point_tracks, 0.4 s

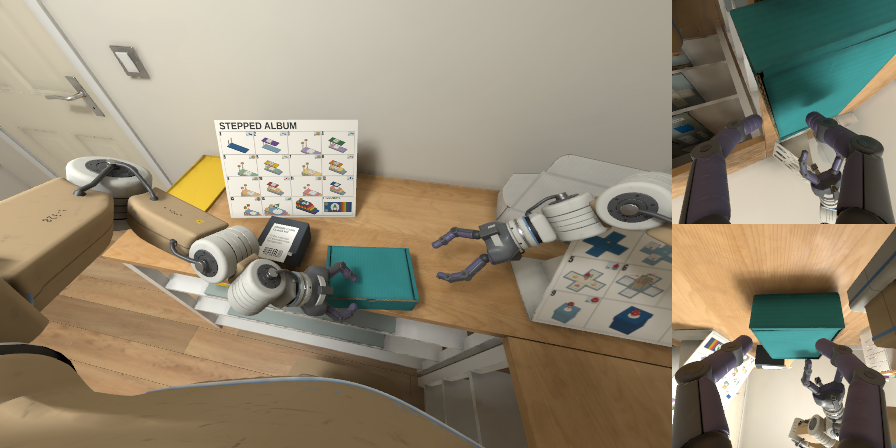R 247 82 528, -66 40 63, -14 76 -63, 66, tips 0 -41 146, 0 41 147. L 37 155 509, 67 25 70, 4 -95 30, 45, tips 0 31 146, 0 -30 146. Base. Head 12 50. Camera 573, 0 -64 -77
0: (496.7, 239.8, 0.452)
1: (437.1, 242.8, 0.555)
2: (442.6, 274.2, 0.501)
3: (0.000, -0.041, 0.146)
4: (0.000, 0.041, 0.147)
10: (312.0, 289.1, 0.424)
11: (351.4, 276.7, 0.518)
12: (350.9, 306.5, 0.499)
13: (0.000, 0.031, 0.146)
14: (0.000, -0.030, 0.146)
base: (0.000, 0.000, 0.000)
head: (0.208, 0.874)

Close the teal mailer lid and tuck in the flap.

0: (496.8, 239.9, 0.452)
1: (437.1, 242.9, 0.555)
2: (442.7, 274.2, 0.501)
3: (0.000, -0.042, 0.146)
10: (314.3, 280.5, 0.448)
11: (351.9, 269.8, 0.542)
12: (351.6, 297.9, 0.522)
13: (0.000, 0.032, 0.146)
base: (0.000, 0.000, 0.001)
